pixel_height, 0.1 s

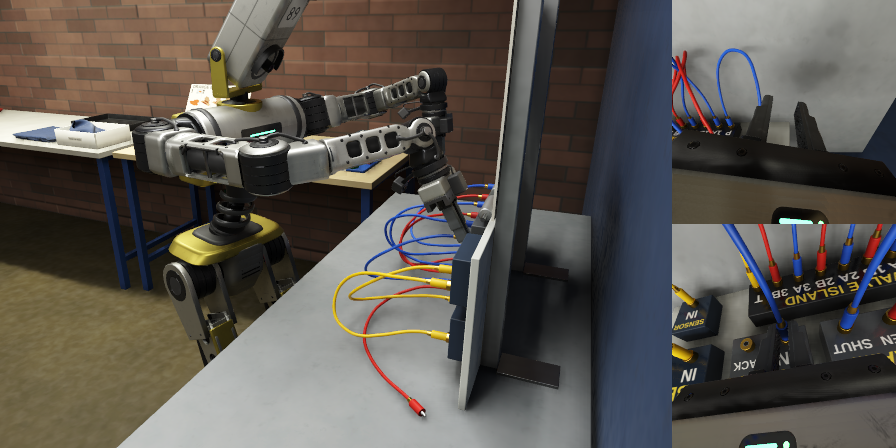R 238 391 923, 44 87 -20, 42 0 91, 12. L 264 362 1351, 10 99 -9, 65 1 76, 29. Base. Camera 569, -1 37 93, 100 1 0

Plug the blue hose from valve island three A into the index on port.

R461232178501500501488 L436160207500500500500 B500500500
